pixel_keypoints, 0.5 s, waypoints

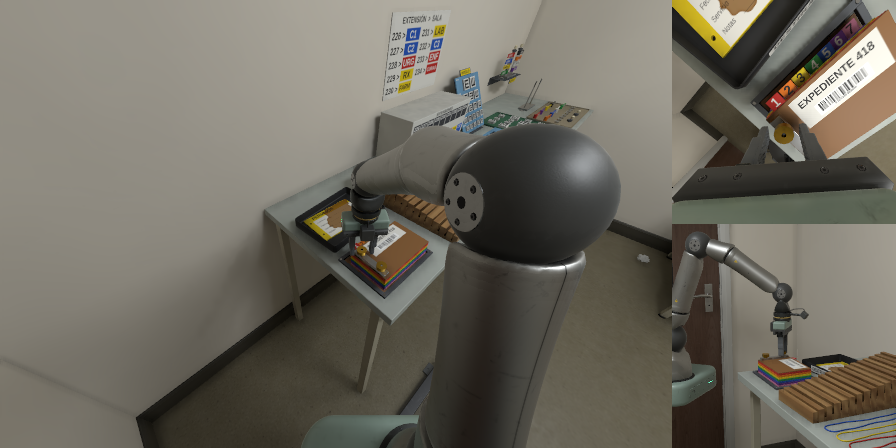R 70 69 683, 0 74 67, 100 -5 6, 42. Base. Head 0 42. Camera 588, 0 -74 -67

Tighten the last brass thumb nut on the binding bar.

R528486500521548471528525528 B500500500
